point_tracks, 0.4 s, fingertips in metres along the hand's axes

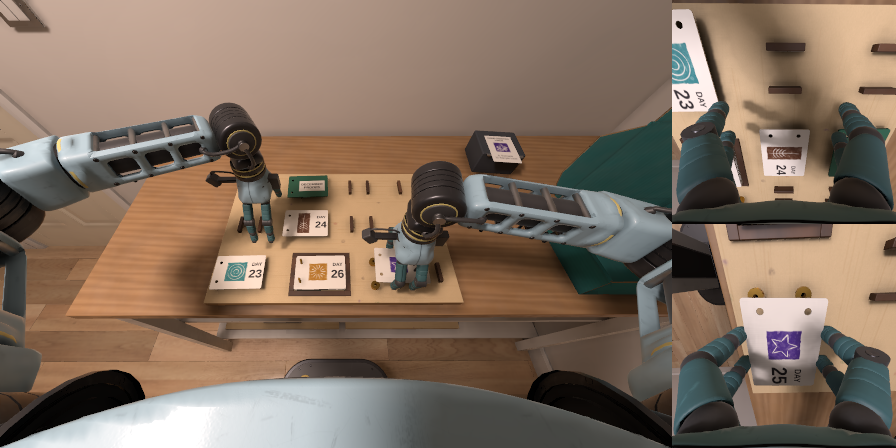R 136 84 506, 1 56 83, 2 -83 56, 73, tips 19 -44 131, 19 44 131, -19 44 131, -19 -45 131. L -163 -25 571, -1 56 83, 0 -83 56, 112, tips 19 65 131, 19 -66 131, -19 -66 131, -19 65 131. Base. Head 0 56. Camera 536, 0 -56 -83
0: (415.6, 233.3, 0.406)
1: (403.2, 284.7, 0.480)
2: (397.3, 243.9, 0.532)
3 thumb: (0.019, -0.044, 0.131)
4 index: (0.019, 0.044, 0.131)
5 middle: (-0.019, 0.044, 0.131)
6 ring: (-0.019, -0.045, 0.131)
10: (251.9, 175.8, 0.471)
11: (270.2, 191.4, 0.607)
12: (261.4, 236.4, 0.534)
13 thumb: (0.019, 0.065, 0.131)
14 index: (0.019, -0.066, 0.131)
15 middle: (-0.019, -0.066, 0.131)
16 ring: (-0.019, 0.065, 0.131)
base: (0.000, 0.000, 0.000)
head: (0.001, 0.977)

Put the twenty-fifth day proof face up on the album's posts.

0: (341.3, 233.9, 0.407)
1: (340.2, 281.5, 0.485)
2: (340.1, 247.2, 0.528)
3 thumb: (0.019, -0.035, 0.131)
4 index: (0.019, 0.030, 0.131)
5 middle: (-0.019, 0.030, 0.131)
6 ring: (-0.019, -0.031, 0.131)
10: (251.4, 175.9, 0.471)
11: (269.9, 191.4, 0.607)
12: (261.0, 236.4, 0.534)
13 thumb: (0.019, 0.066, 0.131)
15 middle: (-0.019, -0.065, 0.131)
16 ring: (-0.019, 0.066, 0.131)
